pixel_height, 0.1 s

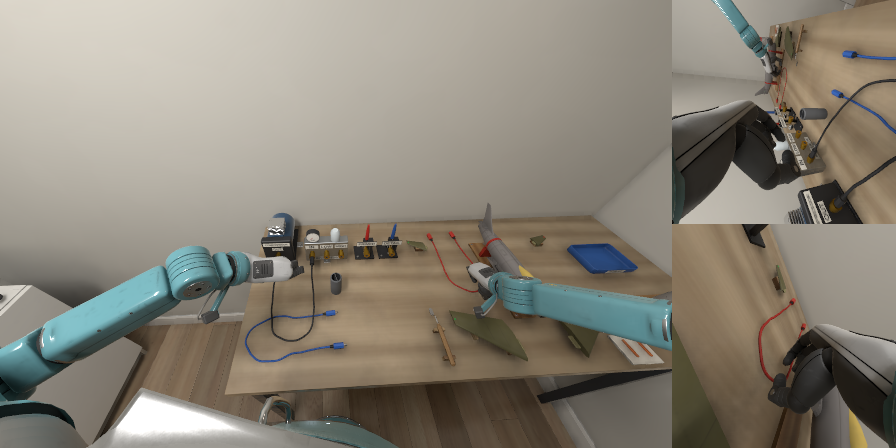R 436 616 359, 37 92 10, -14 -5 99, 8, tips 18 31 106, 18 64 107, 6 43 74. L -130 473 325, 1 79 62, -100 6 -5, 9, tips 18 -30 106, 18 -64 108, 6 -43 75. Base. Head 12 44. Camera 640, 0 70 72, 100 0 0

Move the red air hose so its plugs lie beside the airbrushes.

R477288013500500500499t501499500i499500500m500500500 L283268167500500500499t500500500i500500500m500500500 B500500500
